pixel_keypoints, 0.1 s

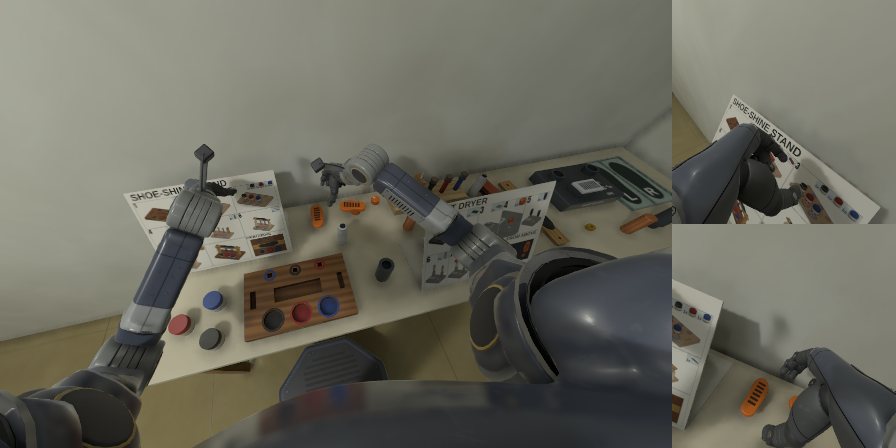R -26 -99 696, -29 58 76, -19 -81 55, 71, tips 15 4 124, 23 90 125, 6 90 125, -10 40 66, -22 39 60. L -300 -93 597, 21 -16 96, 96 24 -17, 21, tips 16 -21 125, 15 -72 126, 7 -43 74, -10 -40 66, -21 -39 59. Base. Camera 743, 0 -56 -83

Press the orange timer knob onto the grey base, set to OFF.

R516409493505468501501439494t500505500i500496500m500496500r500500500l500501500 L349448499393448501382444498t500500500i500500500m500500500r500500500l500500500 B500500500
